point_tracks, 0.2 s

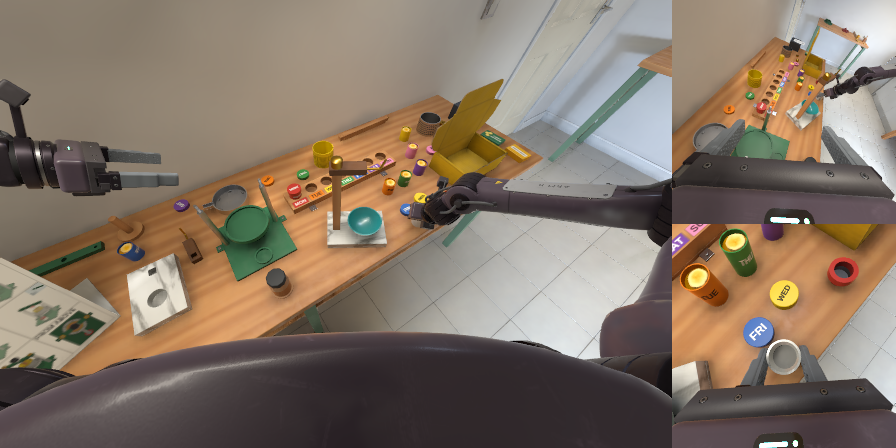R 287 -24 758, 11 6 99, 98 18 -12, 43. L -323 -103 413, 68 -14 72, 69 46 -56, 110. Base. Camera 657, 0 -54 -84
0: (430.9, 212.0, 0.639)
1: (410.2, 214.3, 0.762)
2: (429.3, 217.7, 0.754)
10: (57.2, 163.4, 0.326)
11: (169.6, 179.3, 0.376)
12: (151.5, 156.6, 0.449)
base: (0.000, 0.000, 0.000)

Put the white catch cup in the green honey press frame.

0: (433.0, 209.1, 0.625)
1: (412.2, 212.1, 0.747)
2: (430.2, 215.2, 0.740)
10: (57.5, 163.3, 0.326)
11: (169.9, 179.3, 0.377)
12: (151.6, 156.5, 0.449)
